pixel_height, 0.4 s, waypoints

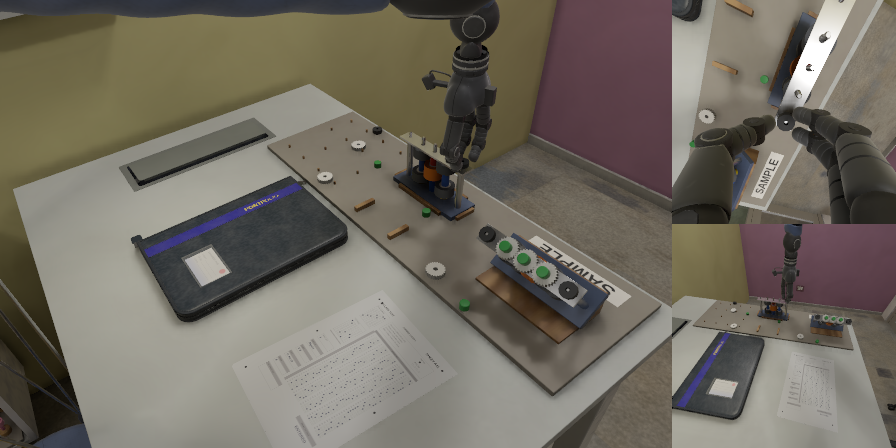R 207 551 831, 2 100 3, 60 -3 80, 21, tips 0 -23 177, 15 20 178, -15 22 179. Base. Camera 705, -4 65 76, 100 7 0

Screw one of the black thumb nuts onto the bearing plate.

R462154154499414500501t500499500i500500500m500500499 B500500500
